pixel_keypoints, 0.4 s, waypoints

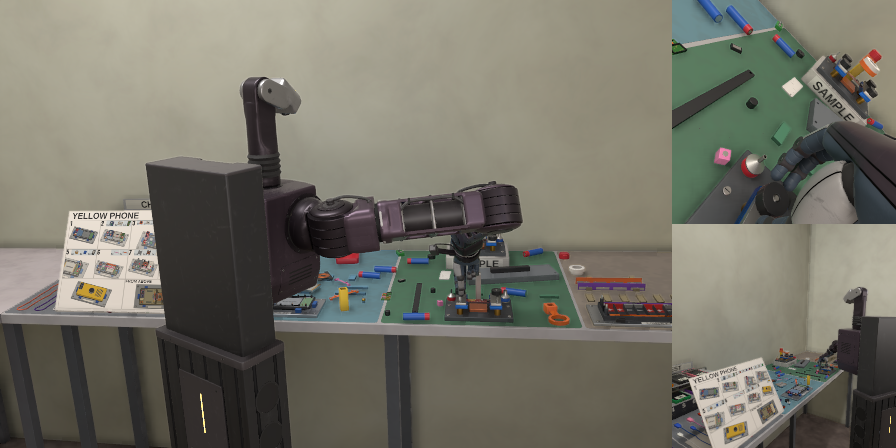R 311 162 1695, 5 97 26, 14 -26 95, 29, tips 13 19 104, 20 60 105, 5 60 105, -8 34 55, -18 33 50. Base. Camera 669, -5 -96 -26

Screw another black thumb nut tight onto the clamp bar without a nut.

R622526500629600499618590502t500499500i500500500m500500500r500500500l500500500 B500500500
